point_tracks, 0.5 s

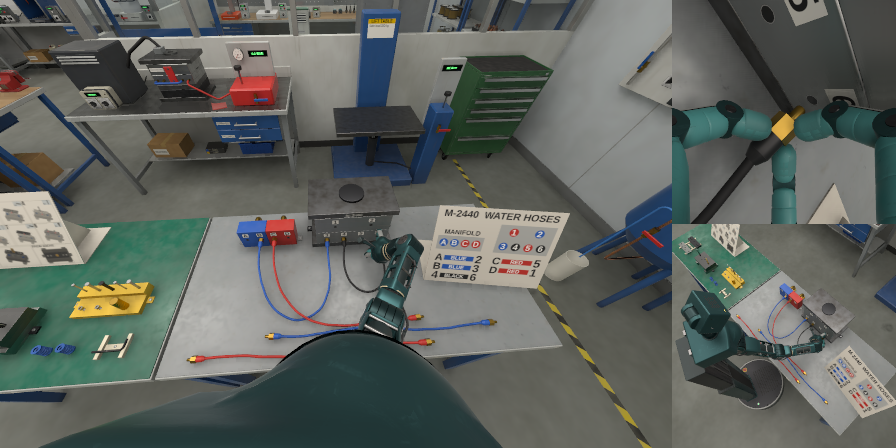R 174 81 922, 3 -13 99, 82 -56 -10, 18, tips 0 -19 136, 15 9 136, -14 8 136. Base. Camera 819, 0 -63 -78
0: (382.6, 250.0, 0.803)
1: (373.4, 245.3, 0.924)
2: (381.2, 240.2, 0.920)
3: (0.000, -0.019, 0.136)
4: (0.015, 0.009, 0.136)
5: (-0.014, 0.008, 0.136)
base: (0.000, 0.000, 0.000)

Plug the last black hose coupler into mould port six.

0: (382.5, 246.1, 0.813)
1: (374.9, 241.1, 0.933)
2: (379.7, 237.9, 0.931)
3: (0.000, -0.013, 0.132)
4: (0.009, 0.004, 0.132)
5: (-0.006, 0.002, 0.129)
